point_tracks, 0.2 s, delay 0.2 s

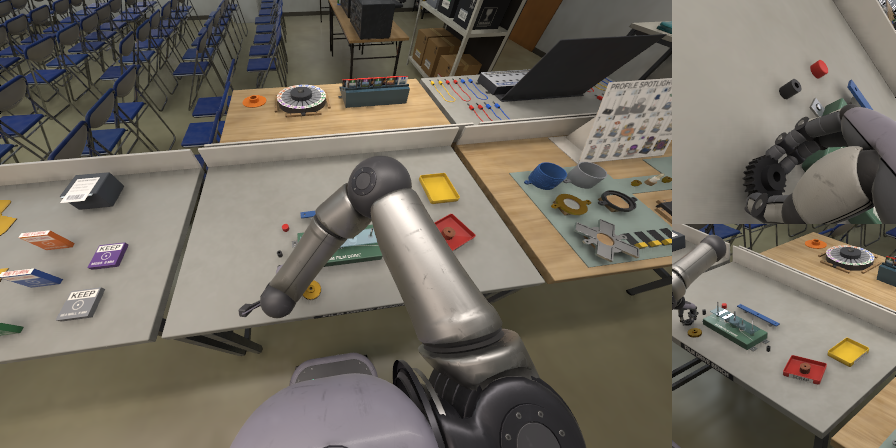R -139 173 644, 0 57 82, -13 -81 57, 26, tips 13 19 105, 20 58 105, 5 58 105, -8 35 51. Base. Head -8 55. Camera 1451, 0 -57 -82
0: (277.8, 265.8, 0.546)
1: (286.6, 291.1, 0.631)
2: (286.5, 275.6, 0.657)
3: (0.013, 0.019, 0.105)
4: (0.020, 0.058, 0.105)
5: (0.005, 0.058, 0.105)
6: (-0.008, 0.035, 0.051)
base: (0.000, 0.000, 0.000)
head: (-0.138, 0.960)

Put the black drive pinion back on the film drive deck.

0: (279.8, 239.7, 0.475)
1: (289.3, 269.4, 0.565)
2: (289.1, 258.2, 0.583)
3: (0.013, 0.026, 0.103)
4: (0.020, 0.054, 0.104)
5: (0.005, 0.055, 0.105)
head: (-0.137, 0.958)
